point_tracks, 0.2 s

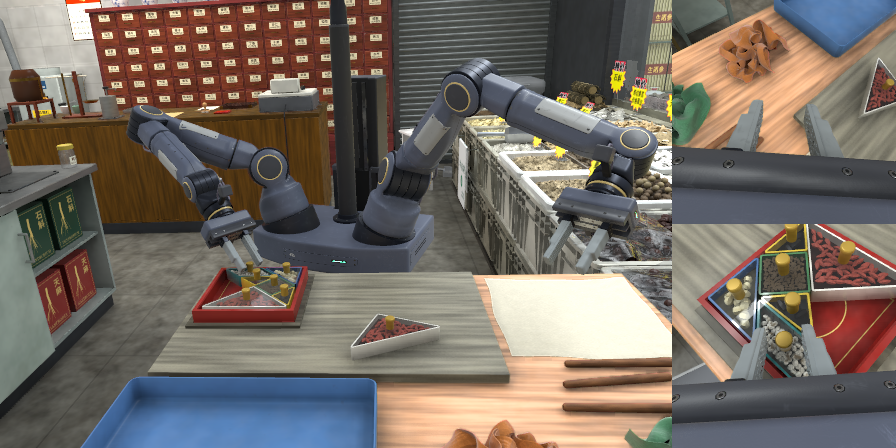R -192 86 1147, 54 79 -30, -73 27 -62, 34. L 351 55 788, -59 76 -27, -64 -23 74, 40. Camera 538, -5 -94 -34
0: (222.4, 219.4, 1.182)
1: (258.3, 258.1, 1.164)
2: (237.9, 265.7, 1.130)
10: (601.1, 199.9, 0.821)
11: (547.1, 253.6, 0.810)
12: (585.4, 264.7, 0.766)

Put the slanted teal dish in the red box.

0: (222.4, 219.3, 1.182)
1: (259.5, 257.5, 1.165)
2: (236.7, 266.1, 1.128)
10: (601.1, 199.7, 0.821)
11: (547.1, 253.3, 0.810)
12: (585.4, 264.5, 0.766)
